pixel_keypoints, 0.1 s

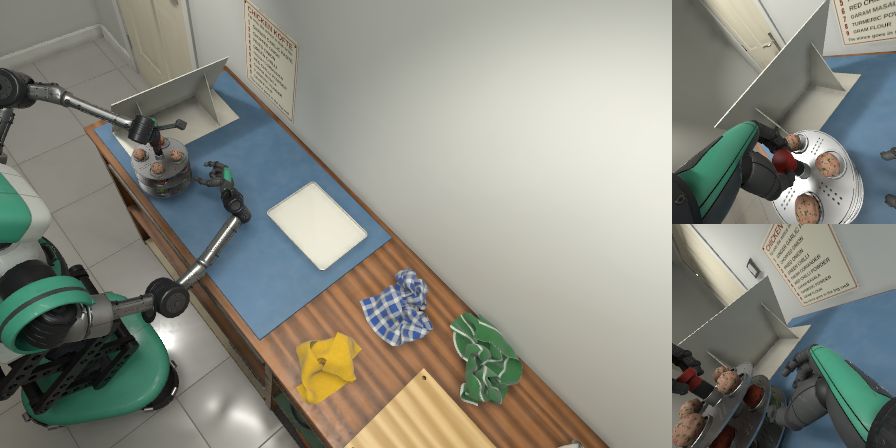R -442 -174 1500, -93 -24 28, 36 -77 52, 30, tips 15 15 125, 15 78 126, 6 44 74, -10 40 66, -21 39 60. L -560 -247 1408, -14 48 87, 33 85 -42, 22, tips 14 -31 123, 24 -69 125, 5 -68 125, -10 -43 56, -22 -42 51. Base. Camera 1354, 13 -51 -85

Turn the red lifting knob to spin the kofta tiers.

R398432499362431497371412501t500500500i500500500m500500500r500500500l500500500 L311340497321384499320375495t505467485i497521493m500515493r500500500l500500500 B500500500
